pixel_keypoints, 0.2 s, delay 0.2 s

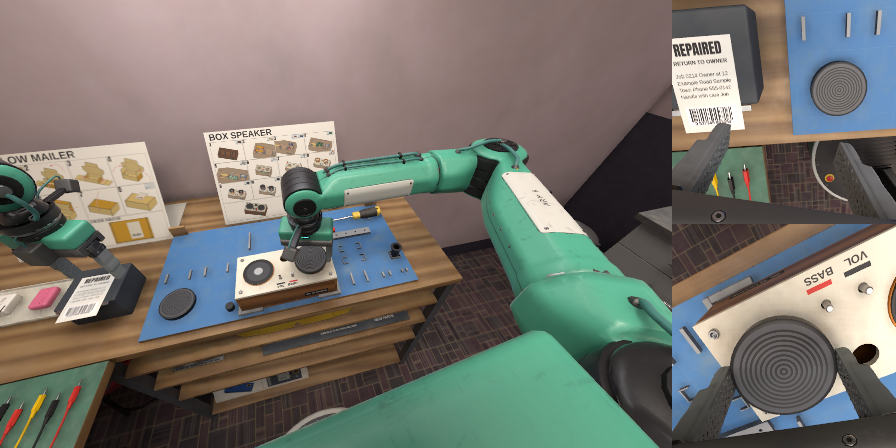R -64 79 583, -1 65 76, -100 -2 1, 80. L -478 94 466, 0 72 69, 100 1 -1, 84. Base. Camera 574, 0 -72 -70

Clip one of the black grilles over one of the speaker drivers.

R469502518492550513455548514 L208505500286570500234569500 B500500500
